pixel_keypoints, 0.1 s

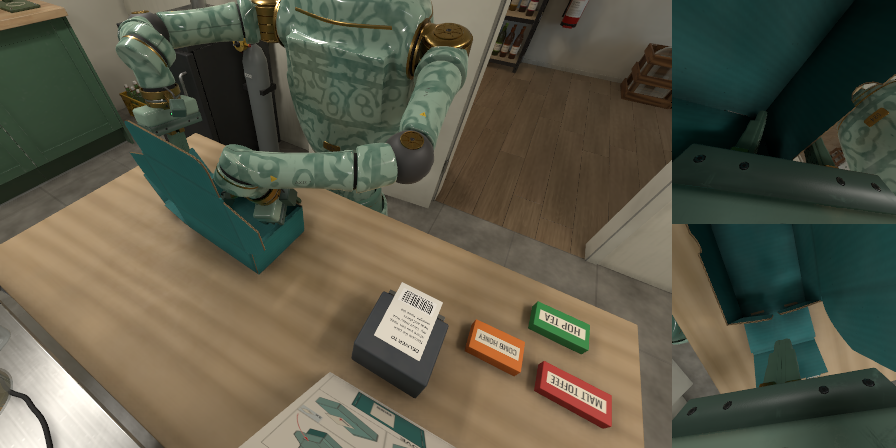R -338 -146 680, 1 77 64, -58 52 -63, 0. L -99 -29 712, 31 30 90, 12 -95 28, 47. Base. Camera 550, 2 -67 -74

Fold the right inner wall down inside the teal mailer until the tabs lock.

R311305534341385527330391521 L432460515461465510458502518 B500500500
